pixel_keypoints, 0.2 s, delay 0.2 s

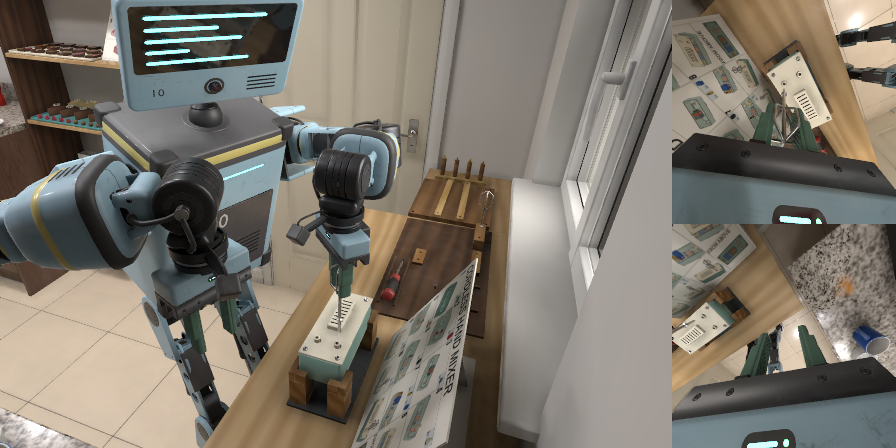R -165 148 612, 0 86 50, -66 38 -65, 39. L 7 105 780, -2 86 51, -42 -47 78, 24. Base. Camera 760, 2 -87 -50

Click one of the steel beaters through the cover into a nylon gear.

R365552500 L502519514498600501503610525 B500500500
